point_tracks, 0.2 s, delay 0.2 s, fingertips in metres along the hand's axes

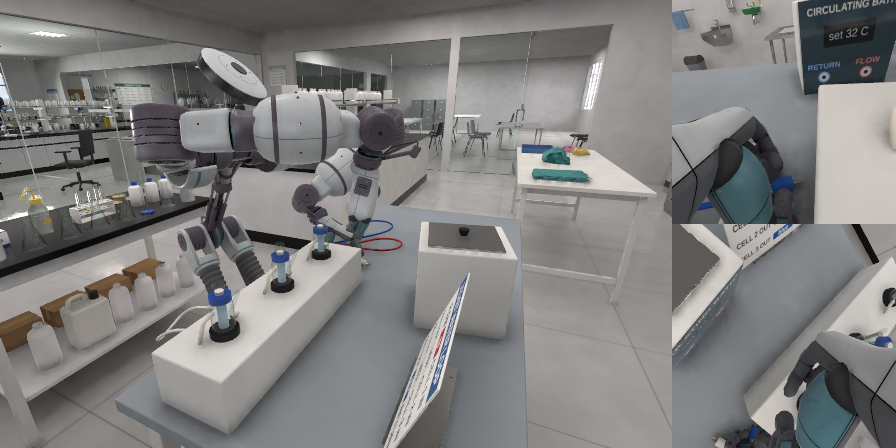R 67 -4 903, 0 45 89, -33 84 -43, 10, tips 24 37 133, 26 80 136, 8 54 93. L 19 137 1109, 2 100 -5, -100 2 0, 14, tips 24 -34 133, 26 -83 135, 8 -54 93. Base. Camera 1360, -2 -94 -33
0: (364.4, 197.5, 0.796)
1: (362.6, 216.7, 0.910)
2: (359.1, 226.5, 0.897)
3 thumb: (0.024, 0.037, 0.133)
4 index: (0.026, 0.080, 0.136)
5 middle: (0.008, 0.054, 0.093)
10: (340.3, 228.3, 1.114)
11: (335.7, 266.2, 1.109)
12: (346.4, 266.0, 1.109)
13 thumb: (0.024, -0.034, 0.133)
14 index: (0.026, -0.083, 0.135)
15 middle: (0.008, -0.054, 0.093)
base: (0.000, 0.000, 0.000)

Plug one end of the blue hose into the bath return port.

0: (364.4, 197.5, 0.796)
1: (362.6, 216.6, 0.910)
2: (359.1, 226.5, 0.897)
3 thumb: (0.024, 0.037, 0.134)
10: (340.2, 231.2, 1.116)
11: (335.7, 269.1, 1.111)
12: (346.5, 268.8, 1.111)
14 index: (0.025, -0.083, 0.135)
